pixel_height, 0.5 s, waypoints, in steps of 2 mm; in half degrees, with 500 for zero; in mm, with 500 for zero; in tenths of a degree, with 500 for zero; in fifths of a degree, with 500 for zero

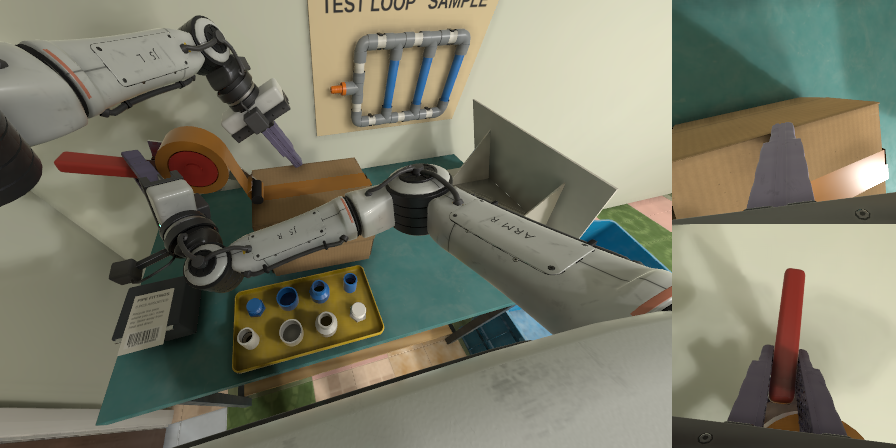R -349 234 330, -71 -17 69, 29 -96 6, 22. L -98 321 473, 42 89 15, 87 -45 19, 0. Base. Head -14 50. Camera 1338, 0 77 64, 100 0 0

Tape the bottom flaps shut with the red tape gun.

R132177540499500501478 L295163504499500501501 B500500500
